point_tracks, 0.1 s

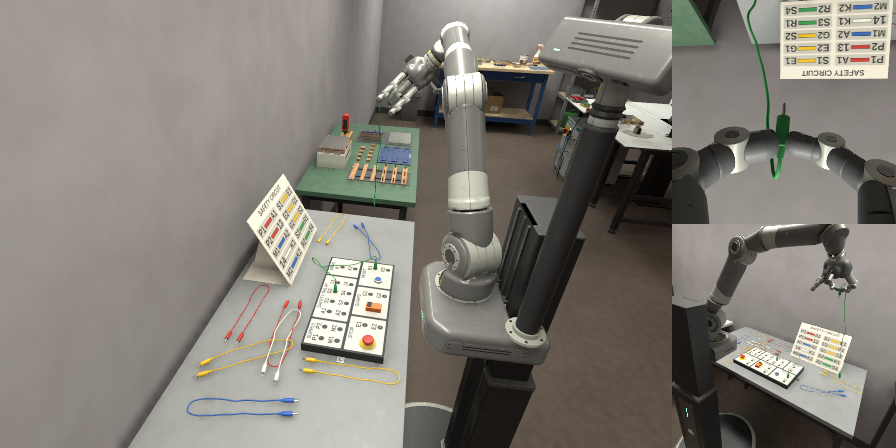R 194 -444 1431, -65 50 57, -32 50 -80, 4, tips 0 -16 158, 30 126 155, 0 11 161, -30 126 155. Base. Camera 1844, 2 -86 -51
0: (415.7, 73.9, 1.363)
1: (390.4, 97.0, 1.441)
2: (389.0, 98.7, 1.422)
3: (0.000, -0.016, 0.158)
4: (0.030, 0.126, 0.155)
5: (0.000, 0.011, 0.161)
6: (-0.030, 0.126, 0.155)
base: (0.000, 0.000, 0.000)

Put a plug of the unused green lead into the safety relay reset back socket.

0: (411.2, 69.9, 1.371)
1: (385.1, 93.9, 1.437)
2: (384.8, 95.4, 1.420)
3: (0.000, -0.006, 0.152)
5: (0.000, -0.008, 0.148)
6: (-0.030, 0.126, 0.156)
